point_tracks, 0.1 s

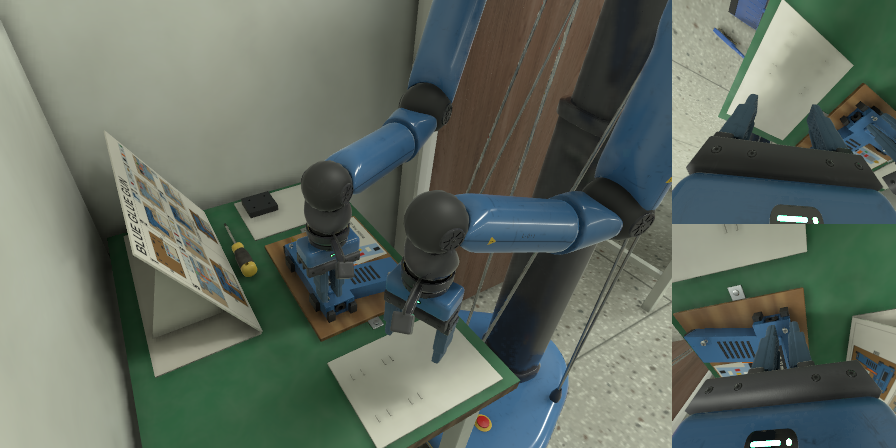R -12 119 771, 1 78 62, -88 29 -36, 18. L 120 172 650, 1 78 62, -78 -38 49, 70. Base. Camera 1432, -1 -78 -62
0: (327.1, 238.2, 0.696)
1: (337.4, 285.3, 0.778)
2: (318.8, 292.7, 0.764)
10: (424.2, 281.2, 0.575)
11: (389.3, 321.6, 0.672)
12: (441.5, 352.3, 0.628)
base: (0.000, 0.000, 0.000)

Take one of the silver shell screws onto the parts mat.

0: (327.1, 242.1, 0.702)
1: (337.4, 288.5, 0.783)
2: (318.9, 295.9, 0.770)
10: (424.1, 281.3, 0.575)
11: (389.2, 321.7, 0.672)
12: (441.4, 352.4, 0.628)
